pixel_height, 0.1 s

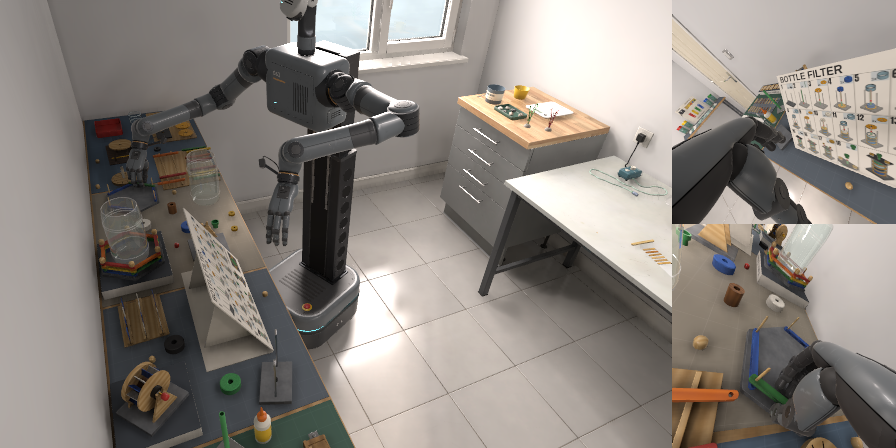R -741 1108 1681, -2 100 0, -13 0 -99, 19, tips 17 29 123, 25 65 125, 6 64 125, -13 40 66. L -121 871 1113, 1 100 0, 16 0 99, 96, tips 17 13 122, 29 -106 123, 6 -107 125, -18 -107 121. Base. Camera 1143, 3 61 80, 100 -6 0

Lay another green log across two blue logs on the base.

R141174065500499500499t500500500i500501500m500500500r500500500 L277227272 B500500500
